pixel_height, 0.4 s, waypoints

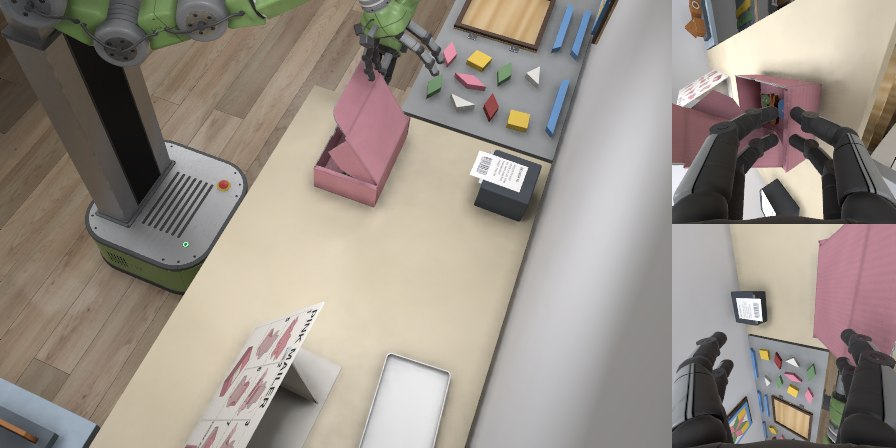R 161 897 942, 43 88 -19, -81 47 35, 126, tips 19 -72 147, 18 72 146, -18 72 147, -18 -72 146. L 112 1081 1059, -31 62 -72, 24 79 57, 12, tips 18 14 147, 18 -14 146, -18 -14 147, -18 14 146. Base. Camera 1179, 2 85 53, 100 -2 0

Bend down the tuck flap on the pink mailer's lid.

R404067282t500500500i500500500m500500500r500500500 L371089097500500500501t500500500i500500500m500500500r500500500
